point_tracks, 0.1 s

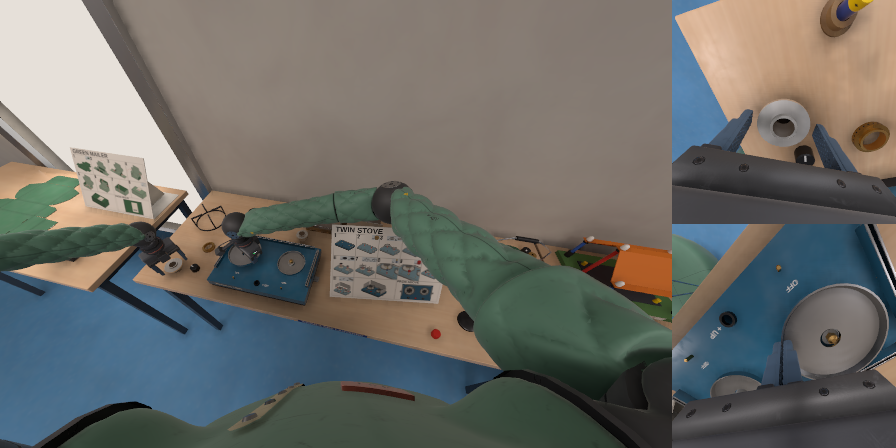R -327 141 890, -1 65 76, -77 -49 41, 2. L -681 170 937, 0 65 76, 64 -58 50, 84. Base. Head -4 49. Camera 857, 1 -66 -76
0: (243.6, 240.5, 0.800)
1: (254.3, 260.0, 0.886)
2: (251.0, 257.0, 0.895)
10: (154.7, 247.5, 0.846)
11: (184.4, 255.6, 0.963)
12: (159.4, 272.3, 0.912)
base: (0.000, 0.000, 0.000)
head: (-0.068, 0.848)

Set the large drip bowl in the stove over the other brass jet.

0: (243.8, 240.6, 0.801)
1: (254.4, 259.9, 0.888)
2: (251.2, 257.1, 0.896)
10: (154.8, 247.5, 0.846)
11: (184.5, 255.6, 0.963)
12: (159.4, 272.3, 0.912)
